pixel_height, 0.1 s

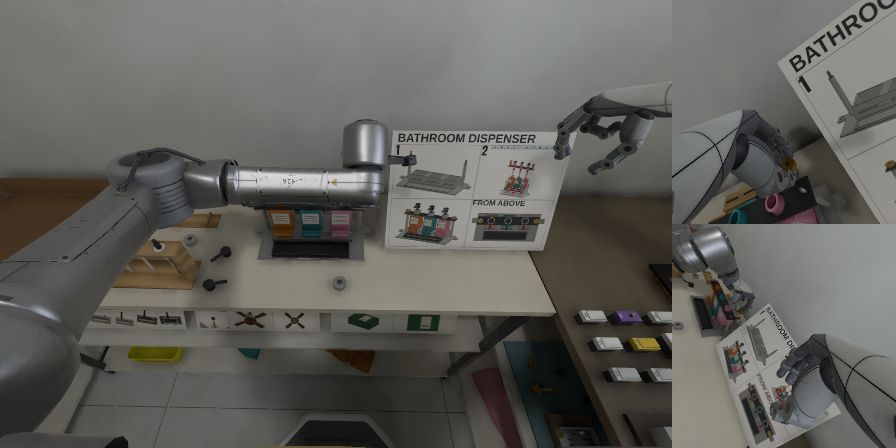R 422 324 409, 0 100 0, -55 0 83, 36, tips 14 24 134, 26 77 136, 7 77 135, -11 43 71. L 58 501 534, 1 100 5, 8 5 -100, 14, tips 16 -34 134, 26 -66 135, 7 -63 135, -11 -47 60. Base. Head 1 51. Camera 651, 0 78 63, 100 0 0

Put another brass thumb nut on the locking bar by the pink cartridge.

R579157327500500500501t500501500i500500500m501499500r500500500 L359187157495486501487t501488497i499506498m500506498r500501500 B500500500
